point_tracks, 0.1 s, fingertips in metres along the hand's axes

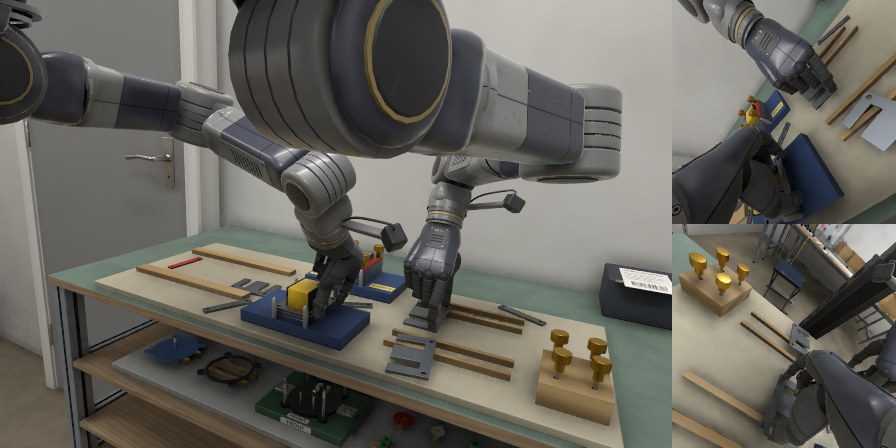R 168 141 716, 3 94 35, -48 32 -82, 43, tips 15 7 124, 15 85 125, 6 44 68, -10 41 60, -21 39 55. L -7 122 674, -26 91 33, -47 18 -86, 33, tips 15 -14 124, 15 -80 126, 6 -44 74, -10 -40 66, -21 -39 59. Base. Camera 329, 4 -97 -23
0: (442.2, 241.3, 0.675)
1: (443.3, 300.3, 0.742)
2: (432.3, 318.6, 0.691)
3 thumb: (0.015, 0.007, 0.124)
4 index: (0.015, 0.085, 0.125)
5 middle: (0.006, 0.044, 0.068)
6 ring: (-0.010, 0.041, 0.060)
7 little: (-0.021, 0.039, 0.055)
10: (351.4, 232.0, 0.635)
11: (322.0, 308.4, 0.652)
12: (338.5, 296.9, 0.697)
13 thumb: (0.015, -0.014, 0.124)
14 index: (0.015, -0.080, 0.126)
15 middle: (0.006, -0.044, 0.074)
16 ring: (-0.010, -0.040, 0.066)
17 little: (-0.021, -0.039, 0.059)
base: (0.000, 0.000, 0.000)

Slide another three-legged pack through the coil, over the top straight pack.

0: (441.9, 242.3, 0.675)
1: (442.0, 303.2, 0.737)
2: (433.6, 317.2, 0.697)
3 thumb: (0.016, 0.030, 0.122)
4 index: (0.017, 0.063, 0.123)
5 middle: (0.006, 0.044, 0.065)
6 ring: (-0.010, 0.042, 0.057)
7 little: (-0.021, 0.040, 0.053)
10: (350.6, 231.6, 0.636)
11: (320.7, 308.2, 0.651)
12: (338.2, 296.1, 0.699)
13 thumb: (0.015, -0.012, 0.124)
14 index: (0.015, -0.082, 0.126)
15 middle: (0.006, -0.044, 0.075)
16 ring: (-0.010, -0.041, 0.065)
